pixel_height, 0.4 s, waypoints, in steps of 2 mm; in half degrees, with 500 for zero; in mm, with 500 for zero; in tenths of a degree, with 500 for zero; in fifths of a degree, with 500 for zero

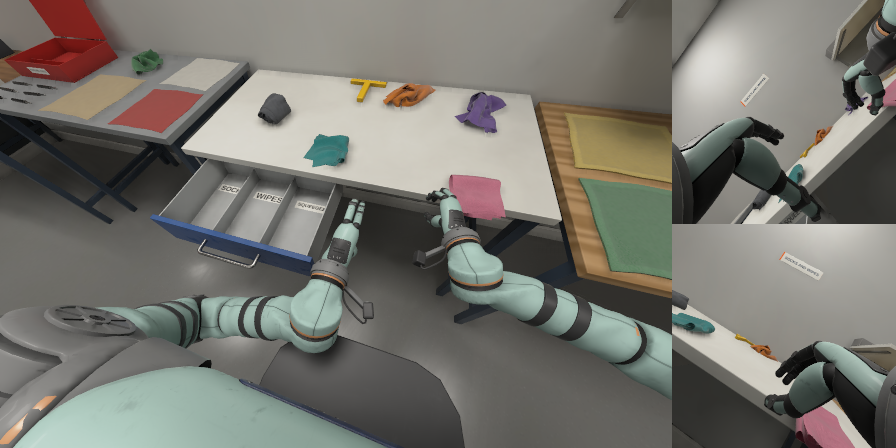R 198 438 317, -14 72 68, 23 -64 73, 25, tips 12 21 104, 18 58 105, 3 58 105. L 18 402 245, 23 64 73, -19 76 -62, 81, tips 13 11 103, 17 -89 104, 4 -89 105. Base. Head 18 48. Camera 1308, -5 84 53, 100 6 0

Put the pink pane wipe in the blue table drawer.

R429206435500500500501t500500500i500500500m500499500 L355226453t500499501i501501501m500500500 B535413501 E500500
